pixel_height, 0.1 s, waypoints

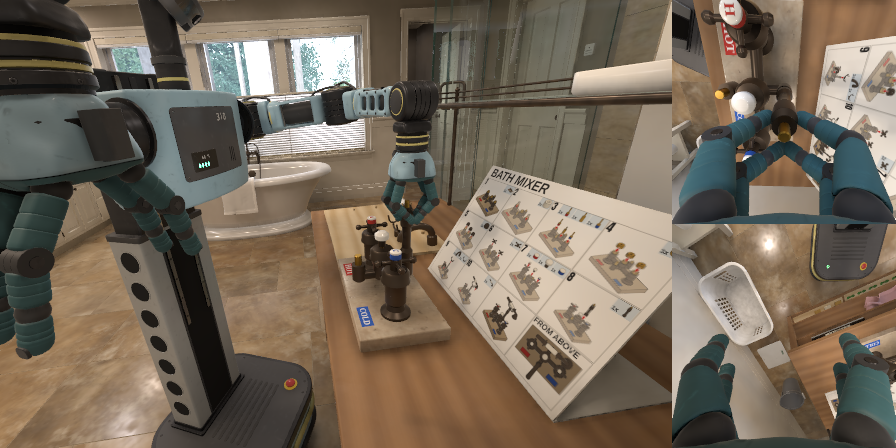R -187 113 212, 0 100 0, 29 0 96, 112, tips 19 -66 131, 19 66 131, -19 66 131, -19 -66 131. L 137 217 578, 0 100 0, 99 0 14, 20, tips 18 18 130, 19 -18 130, -19 -4 126, -19 6 126. Base. Camera 416, -2 36 93, 100 7 0

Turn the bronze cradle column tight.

R113273304500500500500 L404216200500570500485t500476488i500536479m500522486r500478486 B500500500
